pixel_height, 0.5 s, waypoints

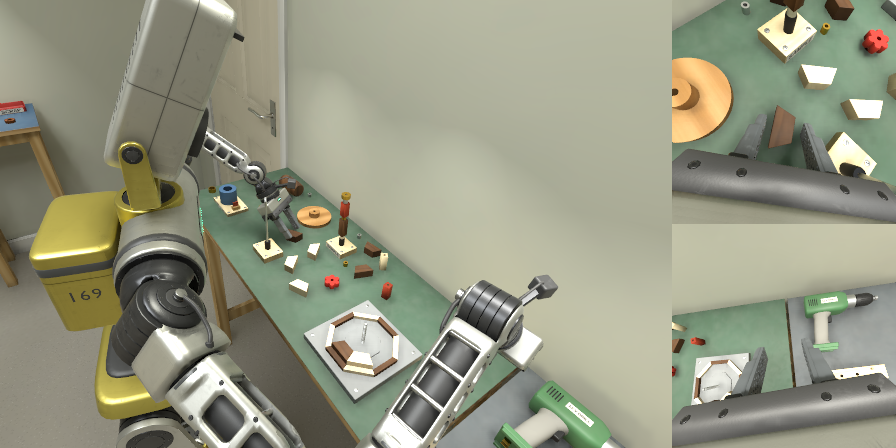R 305 515 402, 46 79 40, 66 0 -75, 46. L -89 745 976, 53 82 -21, -36 0 -93, 46. Base. Camera 780, 4 59 81, 100 -7 0

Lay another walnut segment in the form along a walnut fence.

R501342265 L292231027 B500500500
